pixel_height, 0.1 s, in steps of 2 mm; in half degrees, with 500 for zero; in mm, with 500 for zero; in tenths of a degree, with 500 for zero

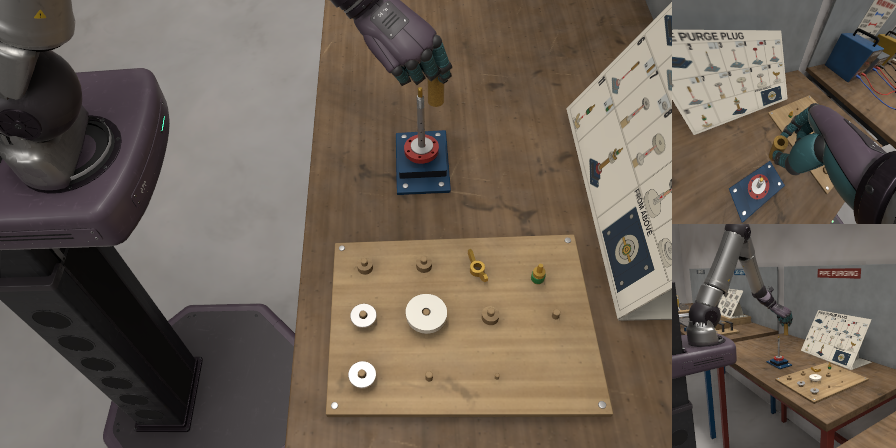R 61 596 697, 32 92 21, 56 -1 -83, 9, tips 15 31 124, 16 64 125, 7 45 63, -10 42 56, -22 42 51. Base. Camera 1689, -10 80 59, 99 13 0

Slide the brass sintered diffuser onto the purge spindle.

R422058547501498500491t501511497i501490497m500500500r500500500l500500500 B500500500
